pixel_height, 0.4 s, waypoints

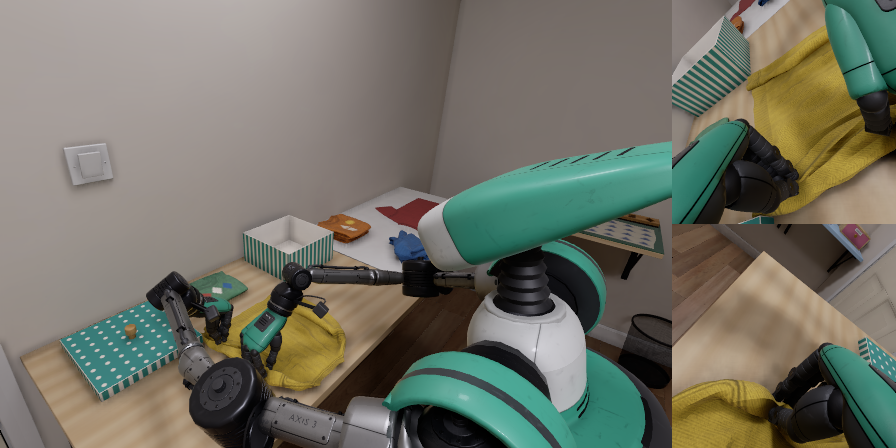R -131 628 595, 0 100 0, -70 0 -71, 1, tips 15 35 125, 21 52 126, 4 52 127, -13 48 123, -28 49 109. L -255 627 690, 0 100 1, -49 1 -87, 0, tips 16 -39 125, 22 -51 126, 4 -48 126, -12 -47 122, -28 -48 109. Base. Camera 648, 2 41 91, 100 -5 0

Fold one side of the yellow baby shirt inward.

R264368023500500500499t506545474i498475487m501483491r500500499l500501500 L220335025t506455472i496527485m502514492l500499500 B500500500
